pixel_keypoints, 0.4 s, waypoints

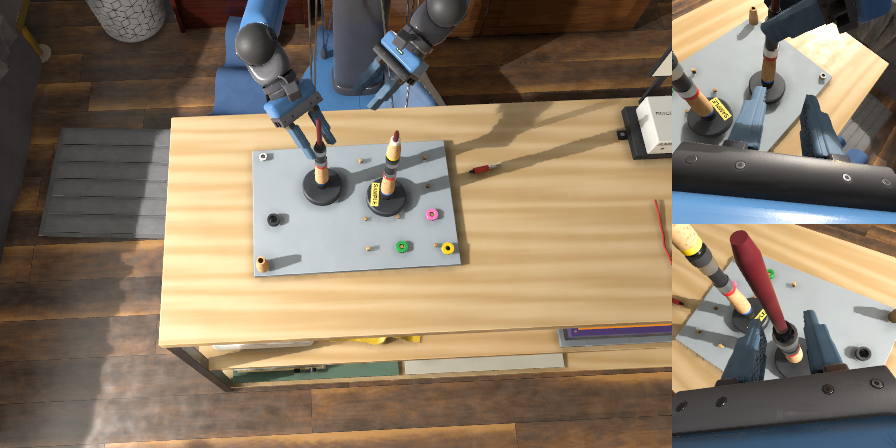R -32 -153 1230, 50 78 38, -76 61 -24, 40. L 62 -254 1252, -65 68 35, -61 -74 30, 37. Base. Camera 1290, 0 -37 -93

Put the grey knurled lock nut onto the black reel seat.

R434288508479355508456380508 L572238500 B500500500
